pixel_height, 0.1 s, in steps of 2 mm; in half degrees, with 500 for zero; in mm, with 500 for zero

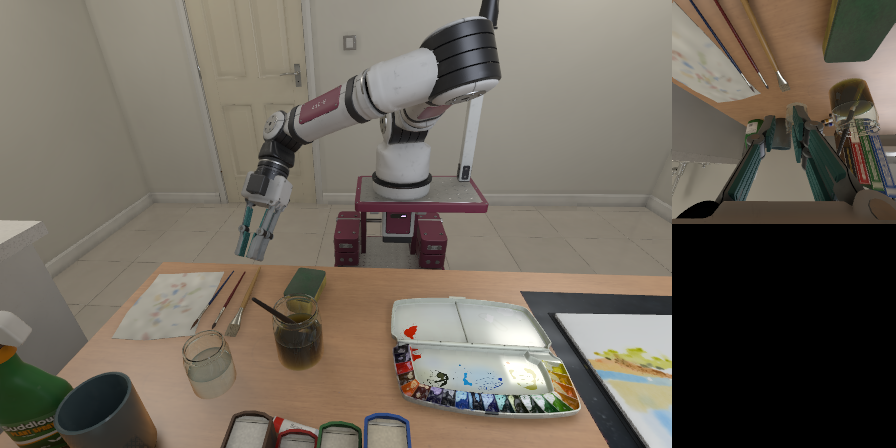R -180 343 533, -28 73 -62, 93 4 -36, 22. Camera 1218, -2 49 87, 100 4 0

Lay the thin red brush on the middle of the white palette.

R239246429509486495500
